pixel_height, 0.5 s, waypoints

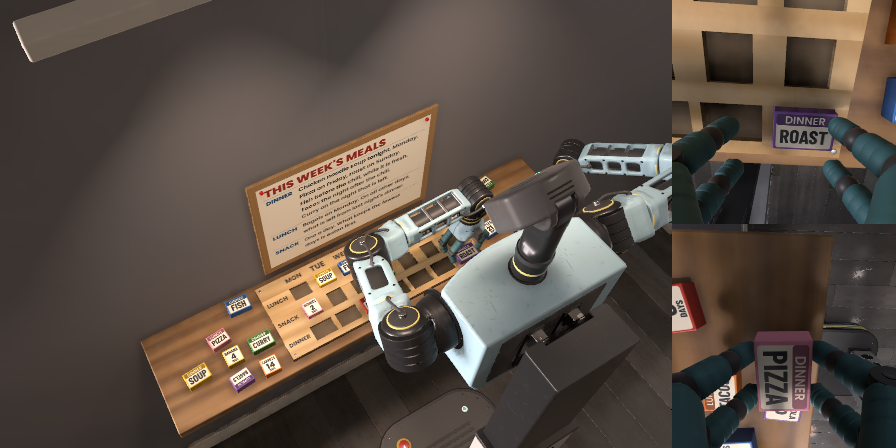R 535 1399 1020, 0 100 0, 53 0 -85, 34, tips 19 -25 130, 19 25 131, -19 25 131, -19 -25 131. L 291 1395 907, 0 100 0, 85 0 53, 64, tips 19 40 131, 19 -40 131, -19 -40 131, -19 39 131. Base. Camera 1461, -2 82 58, 100 3 0

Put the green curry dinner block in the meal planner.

R514222077500401500485t500515496i500476491m500476491r500524491 L407266078498452500501t500500500r500500500 B500500500
